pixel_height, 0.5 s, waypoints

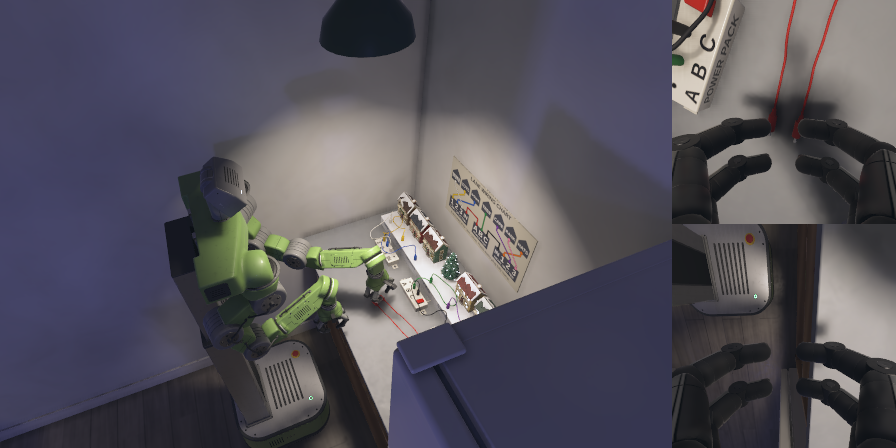R -114 1484 901, 0 100 0, 94 0 35, 20, tips 19 -18 131, 18 18 131, -18 19 131, -18 -19 131. L 85 1457 1027, 12 99 6, -67 13 -74, 21, tips 19 19 130, 18 -19 131, -18 -19 131, -18 19 131. Base. Camera 1532, -5 71 70, 100 7 0

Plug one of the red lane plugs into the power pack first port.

R331325048i500500500m500501500r500500500 L378300043504521504501i500500500m500500500r500500500 B500500500
